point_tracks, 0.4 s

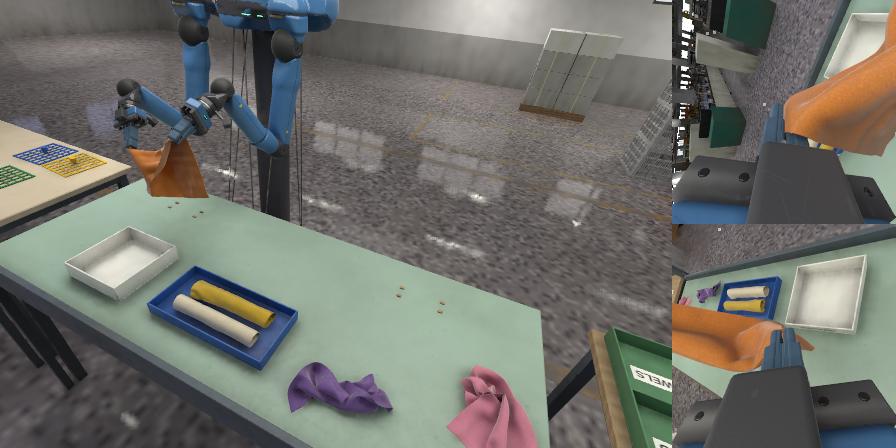R -687 -266 1094, 20 94 -27, -94 26 22, 3. L -481 -258 976, -51 78 -35, 1 42 91, 6. Base. Camera 824, 8 -81 -58
0: (129.1, 113.3, 1.126)
1: (133.0, 142.7, 1.091)
2: (127.6, 144.9, 1.096)
10: (200.8, 110.5, 1.019)
11: (176.3, 139.7, 0.988)
12: (172.4, 134.0, 0.964)
base: (0.000, 0.000, 0.000)

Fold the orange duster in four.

0: (129.7, 129.0, 1.149)
1: (141.3, 156.6, 1.122)
2: (134.5, 159.5, 1.122)
10: (190.8, 98.8, 1.013)
11: (173.3, 130.8, 0.979)
12: (169.2, 126.1, 0.961)
